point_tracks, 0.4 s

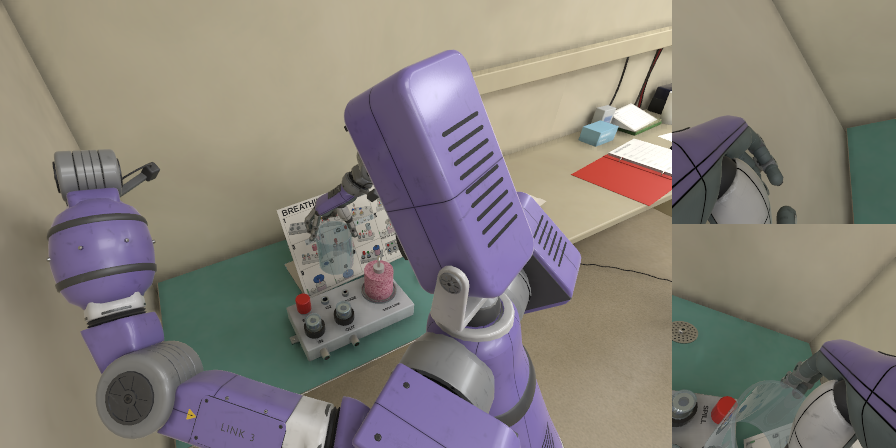R -9 25 957, 6 78 62, -100 3 6, 93, tips 15 -10 124, 24 100 126, 6 96 125, -10 42 56. L -397 47 681, 7 79 61, 82 31 -48, 12, tips 17 -28 106, 17 -66 108, 6 -43 74, -10 -41 66. Base. Camera 910, -7 -79 -61
0: (328.1, 193.8, 0.883)
1: (353.4, 232.0, 0.954)
2: (309.7, 233.3, 0.960)
3: (0.015, -0.010, 0.124)
4: (0.024, 0.100, 0.126)
5: (0.006, 0.096, 0.125)
6: (-0.010, 0.042, 0.056)
10: (86.8, 194.1, 0.607)
11: (122.8, 251.9, 0.673)
12: (113.3, 245.9, 0.689)
13: (0.017, -0.028, 0.106)
14: (0.017, -0.066, 0.108)
15: (0.006, -0.043, 0.074)
16: (-0.010, -0.041, 0.066)
base: (0.000, 0.000, 0.000)

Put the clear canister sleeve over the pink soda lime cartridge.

0: (368.2, 185.1, 0.902)
1: (387.6, 222.9, 0.973)
2: (350.4, 225.0, 0.977)
3: (0.015, 0.006, 0.127)
4: (0.024, 0.094, 0.128)
5: (0.006, 0.087, 0.125)
6: (-0.010, 0.043, 0.056)
10: (86.8, 193.9, 0.607)
11: (122.8, 251.7, 0.673)
12: (113.3, 245.7, 0.688)
13: (0.017, -0.027, 0.106)
14: (0.018, -0.066, 0.108)
16: (-0.010, -0.040, 0.065)
